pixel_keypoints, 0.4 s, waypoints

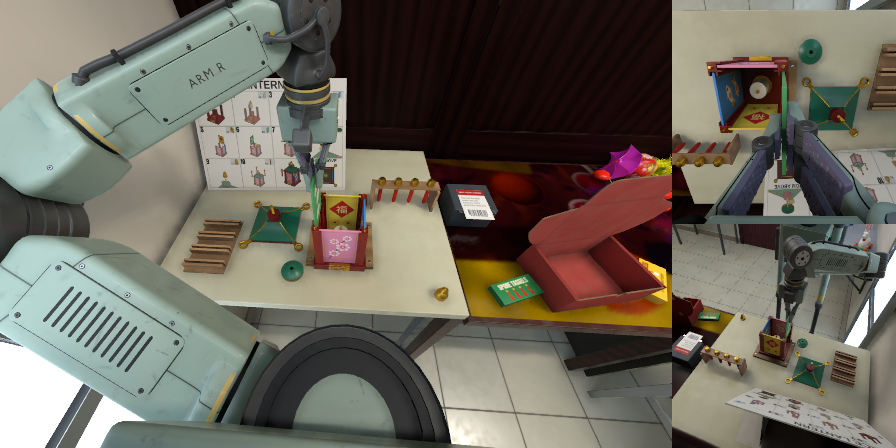R -40 -86 463, 0 62 78, -100 -6 4, 3. Base. Camera 547, 0 -63 -78

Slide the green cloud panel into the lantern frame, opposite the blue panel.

R477401645484470618476470618 B500500500
